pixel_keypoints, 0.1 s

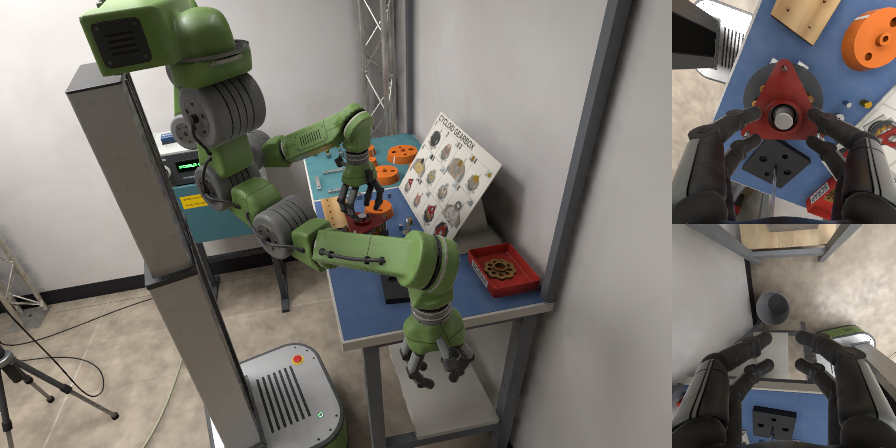R 177 253 719, 20 80 57, -97 25 -1, 25, tips 18 -20 146, 18 21 147, -18 21 147, -18 -20 147. L 73 -41 1157, 11 82 56, 78 -42 47, 50, tips 19 33 147, 18 -33 146, -18 -35 147, -18 36 146. Base. Camera 759, -11 -82 -56

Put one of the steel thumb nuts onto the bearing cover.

R595648500612711500588721500i500500500m500500500r500500500 L529413487543464488520479488t500500500i500500500m500502500r500498500 B500500500
